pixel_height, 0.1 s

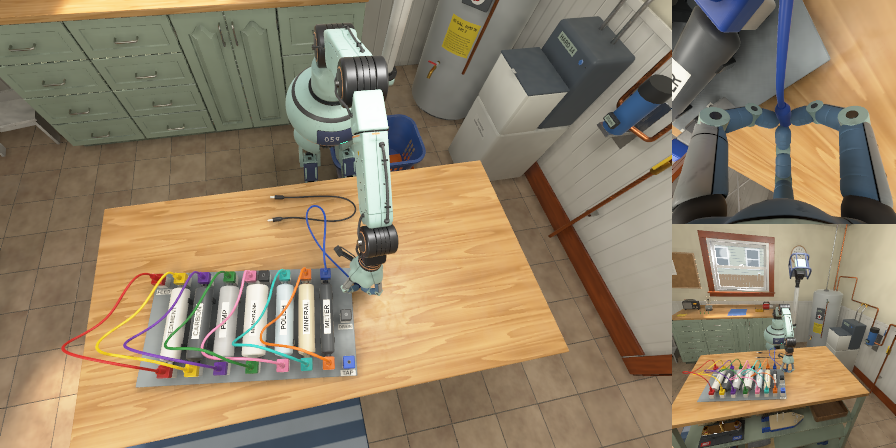R 110 901 239, -5 98 -17, 90 12 43, 11, tips 0 -14 130, 15 6 132, -9 4 130. Base. Camera 937, 4 90 44, 100 -4 0

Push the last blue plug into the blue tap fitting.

R359286036500499500489t500509494i489489490m500500502
